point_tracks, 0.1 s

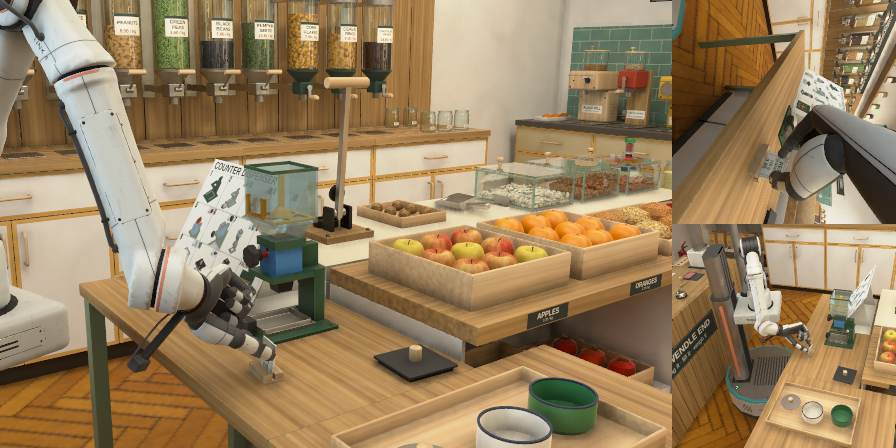R -131 200 1175, 69 54 49, -45 -20 87, 15, tips 21 38 177, 23 86 179, 10 62 91, -14 59 81, -31 59 73. Base. Camera 515, 1 -97 -23
0: (199.2, 309.4, 1.117)
1: (259.7, 348.2, 1.160)
2: (252.1, 340.7, 1.190)
3: (0.021, 0.038, 0.177)
4: (0.023, 0.086, 0.179)
5: (0.010, 0.062, 0.091)
6: (-0.014, 0.059, 0.081)
7: (-0.031, 0.059, 0.073)
base: (0.000, 0.000, 0.000)

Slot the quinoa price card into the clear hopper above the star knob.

0: (199.6, 308.3, 1.117)
1: (258.4, 345.7, 1.166)
2: (253.9, 341.3, 1.184)
3: (0.022, 0.049, 0.174)
4: (0.024, 0.075, 0.175)
5: (0.010, 0.064, 0.090)
6: (-0.014, 0.060, 0.080)
7: (-0.031, 0.060, 0.072)
